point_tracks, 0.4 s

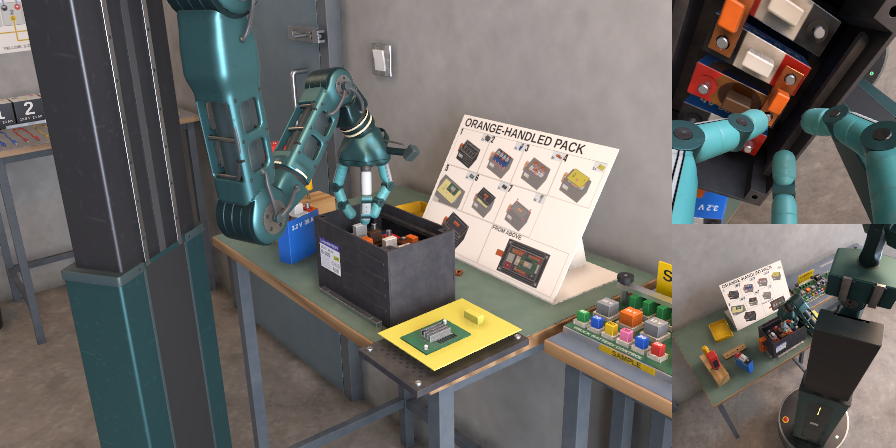R 50 -21 1330, 1 95 32, -84 18 -52, 30, tips 0 -23 152, 20 12 152, -21 12 152. Base. Camera 630, -7 -93 -35
0: (362.8, 146.9, 1.292)
1: (373.6, 209.1, 1.343)
2: (351.2, 213.8, 1.317)
3: (0.000, -0.023, 0.152)
4: (0.020, 0.012, 0.152)
5: (-0.021, 0.012, 0.152)
base: (0.000, 0.000, 0.000)

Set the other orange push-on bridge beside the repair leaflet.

0: (362.8, 147.5, 1.293)
1: (370.2, 210.3, 1.340)
2: (354.8, 213.5, 1.322)
3: (0.000, -0.022, 0.152)
4: (0.019, 0.011, 0.152)
5: (-0.019, 0.011, 0.152)
